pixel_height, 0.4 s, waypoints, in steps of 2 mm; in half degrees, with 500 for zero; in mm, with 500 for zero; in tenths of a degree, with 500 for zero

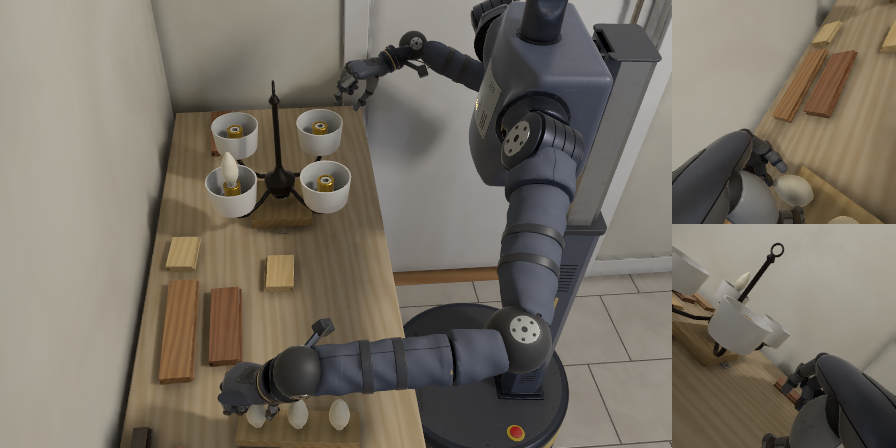R 32 932 1417, -48 85 -23, -77 -53 -36, 32, tips 15 14 124, 15 79 126, 6 44 74, -10 40 66, -21 39 60. L -131 971 576, 0 100 0, 88 0 -48, 26, tips 15 -18 124, 16 -75 125, 6 -44 74, -10 -40 66, -22 -39 59. Base. Camera 1894, 0 69 72, 100 0 0

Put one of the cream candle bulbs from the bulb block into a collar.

R346102481t500500500i500500500m500500500r500500500l500500500 L254405461500500500495t500496500i500503500m500500500r499500500l500500500 B500500500
